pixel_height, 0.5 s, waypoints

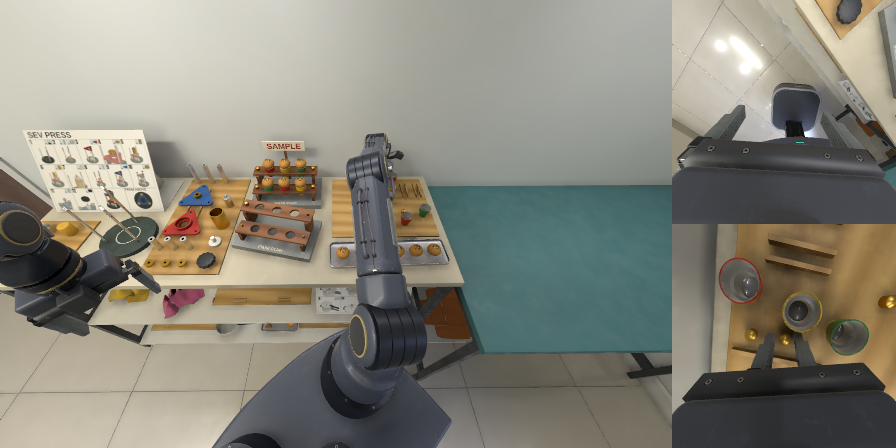R 182 664 745, 20 98 6, 30 0 -95, 28. L -406 438 162, 0 100 0, 75 0 66, 110. Base. Head -41 50. Camera 687, 0 77 64, 100 0 0

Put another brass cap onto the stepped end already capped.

R378187031500500500472 L119306250500500500500 B500500500
